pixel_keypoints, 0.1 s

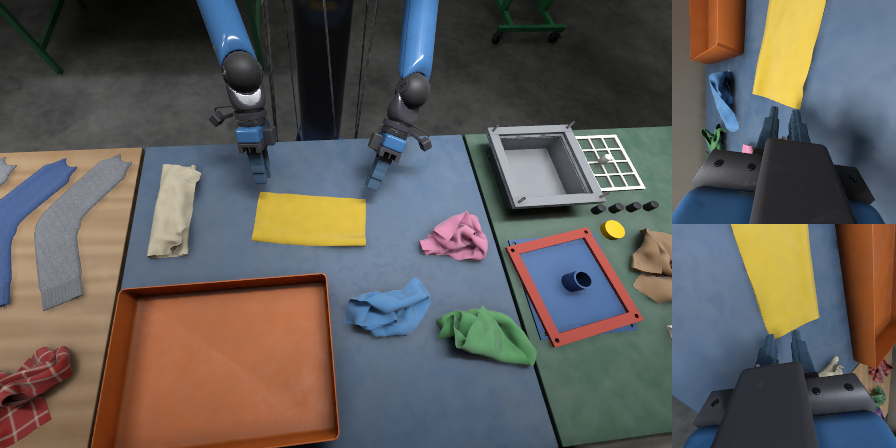R -176 -116 724, 5 84 54, -9 55 -83, 23. L 91 -100 747, -35 87 35, -3 -38 92, 18. Base. Camera 704, 6 -39 -92

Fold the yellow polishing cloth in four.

R423358485435424498426439493 L559363480538431483540438482 B500500500
